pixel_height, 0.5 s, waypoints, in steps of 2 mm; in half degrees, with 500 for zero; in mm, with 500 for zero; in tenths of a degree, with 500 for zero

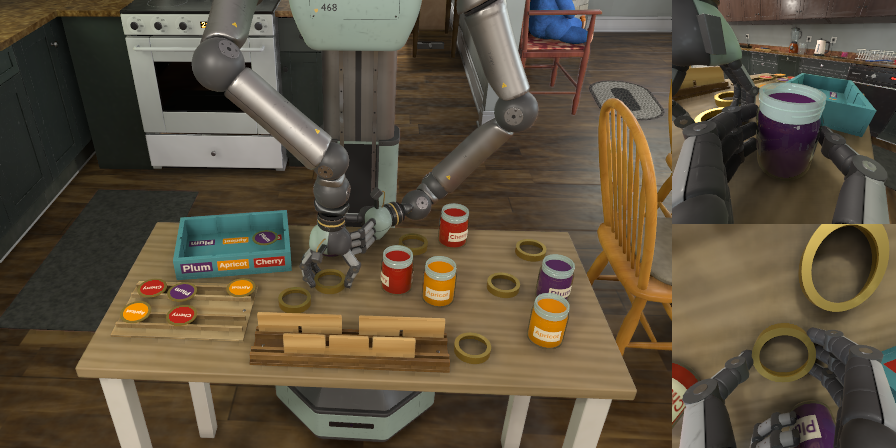R -27 884 1121, -4 100 0, -96 -4 27, 66, tips 0 -42 145, 23 34 146, 0 42 147, -23 34 147. L -14 857 1253, -89 8 -45, -46 -1 89, 65, tips 0 46 145, 23 -36 146, 0 -37 146, -23 -37 146. Base. Camera 1703, -1 55 84, 100 2 0

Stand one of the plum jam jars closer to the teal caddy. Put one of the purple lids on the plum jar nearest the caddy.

R329277409500500500519t500489501i500518500m500510500r500516500 L334234423500500500486t500462491i500523495m500521496r500522495 B500500500
